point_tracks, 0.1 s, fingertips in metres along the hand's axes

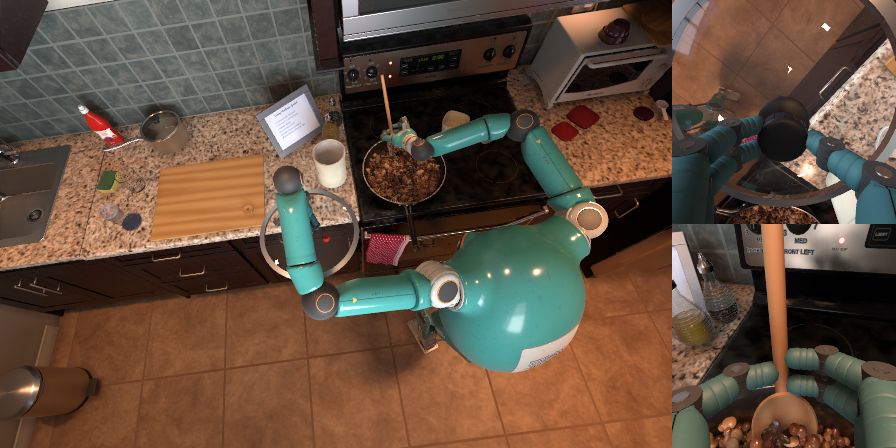R 214 -369 1266, -30 -53 79, 92 -38 10, 4, tips 0 -13 130, 12 9 131, -12 9 130. L -94 -3 991, 9 43 90, -68 -63 37, 33, tips 0 26 145, 12 -24 146, -12 -24 146. Base. Camera 1124, -8 -43 -90
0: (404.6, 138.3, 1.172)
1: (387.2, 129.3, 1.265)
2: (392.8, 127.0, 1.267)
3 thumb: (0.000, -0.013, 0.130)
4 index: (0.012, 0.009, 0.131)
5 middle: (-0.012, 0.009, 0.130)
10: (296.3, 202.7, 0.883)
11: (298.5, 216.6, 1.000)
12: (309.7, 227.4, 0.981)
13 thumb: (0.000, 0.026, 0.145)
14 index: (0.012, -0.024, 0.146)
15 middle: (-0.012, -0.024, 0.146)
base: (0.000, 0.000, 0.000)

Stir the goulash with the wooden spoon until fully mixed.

0: (406.1, 131.6, 1.186)
1: (388.5, 123.4, 1.279)
2: (393.0, 121.4, 1.281)
3 thumb: (0.000, 0.004, 0.117)
4 index: (0.012, -0.006, 0.121)
5 middle: (-0.012, -0.006, 0.120)
10: (296.3, 202.4, 0.880)
11: (300.1, 217.8, 0.995)
12: (308.2, 225.6, 0.981)
13 thumb: (0.000, -0.004, 0.133)
14 index: (0.012, 0.000, 0.136)
15 middle: (-0.012, 0.000, 0.137)
